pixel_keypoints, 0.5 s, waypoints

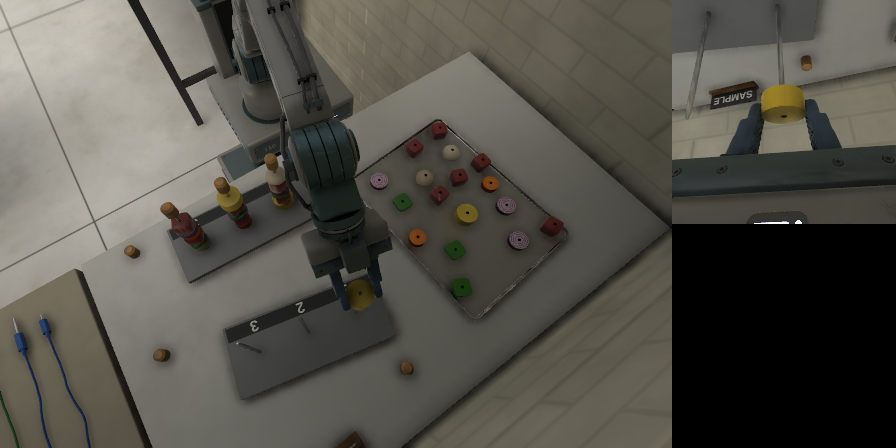R 36 104 538, 23 83 51, 93 -34 14, 41. Base. Camera 712, -1 -40 -92

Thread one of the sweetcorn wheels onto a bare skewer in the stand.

R505538662505629647536611644 B500500500
